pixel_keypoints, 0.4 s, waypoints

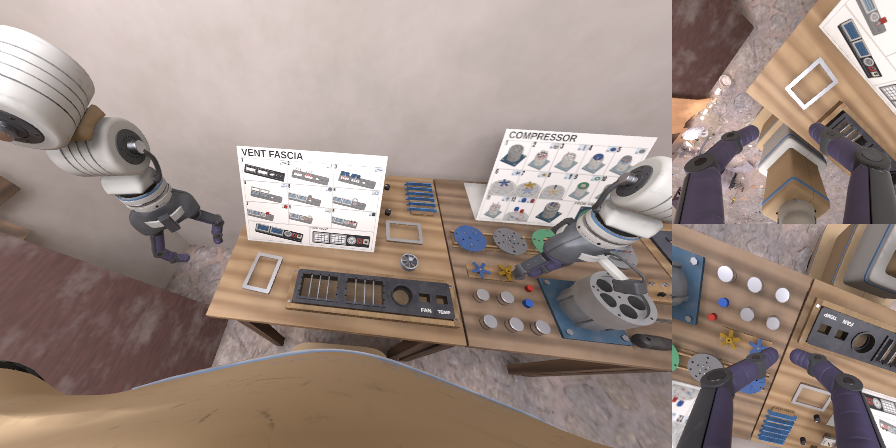R 388 100 452, 0 59 81, -98 15 -11, 11, tips 0 -14 146, 0 14 146. L -275 47 455, 0 58 81, 79 -50 36, 50, tips 0 34 146, 0 -33 147. Base. Camera 647, 0 -58 -81

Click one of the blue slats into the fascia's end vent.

R743526499698570501682575499t500500500i500500500 L328477499380521497349546502t500500500i500500500 B496478643
